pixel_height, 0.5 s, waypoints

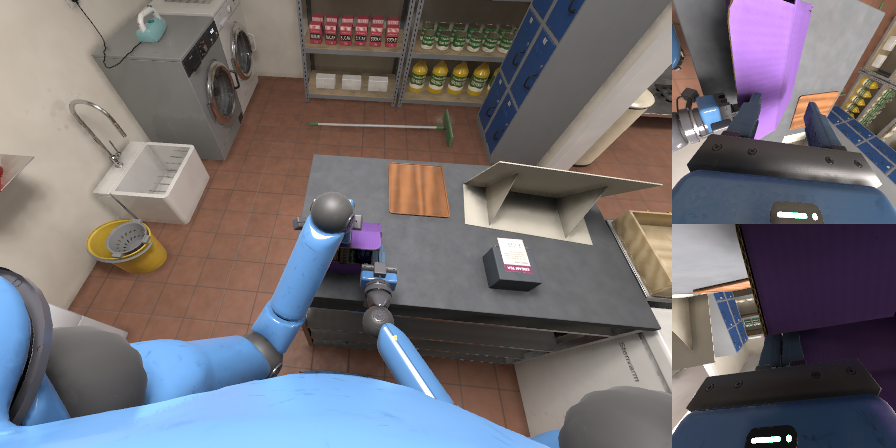R 125 738 394, 10 18 98, -99 0 11, 6. L 27 605 393, 15 88 45, 10 -46 88, 61. Base. Camera 837, 0 84 55, 100 0 0

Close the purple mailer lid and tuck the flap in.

R377248101500500500494 L345232180485500502489 B500500500
